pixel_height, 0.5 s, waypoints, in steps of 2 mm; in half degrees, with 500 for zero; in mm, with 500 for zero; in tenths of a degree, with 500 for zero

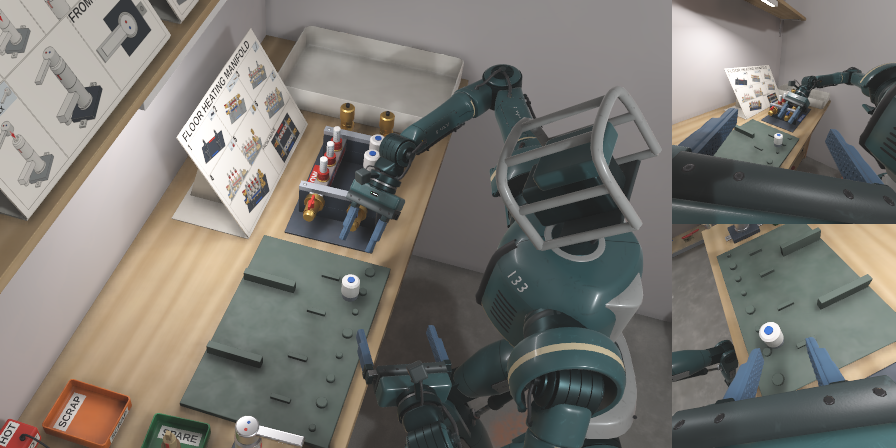R 101 1325 1165, -37 71 -60, -85 0 53, 54. L 147 1129 786, -19 7 98, 98 12 18, 110. Base. Camera 2241, 3 74 67, 100 -4 0

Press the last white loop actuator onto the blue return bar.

R352272444500510500500 L396335557
